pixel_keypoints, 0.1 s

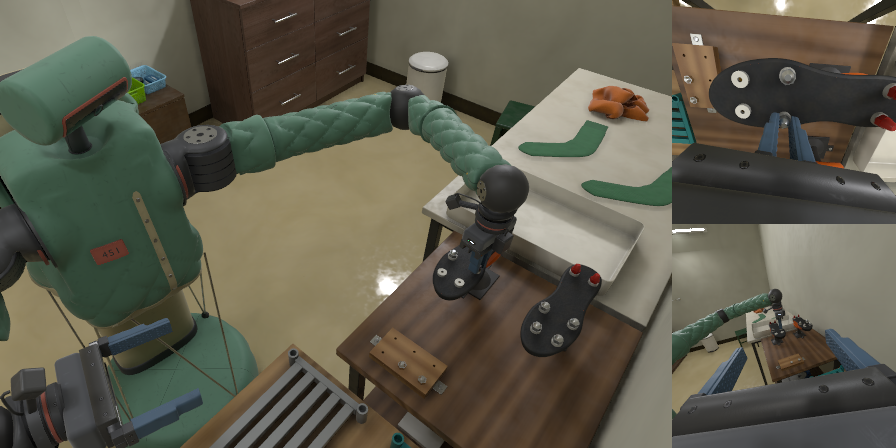R -196 168 574, 85 -31 43, 52 53 -66, 110. L 301 85 1001, -1 72 70, 77 -44 46, 15. Camera 928, 1 -72 -70

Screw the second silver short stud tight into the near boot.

R232773500325650500356766500 L653498500647550504633567496
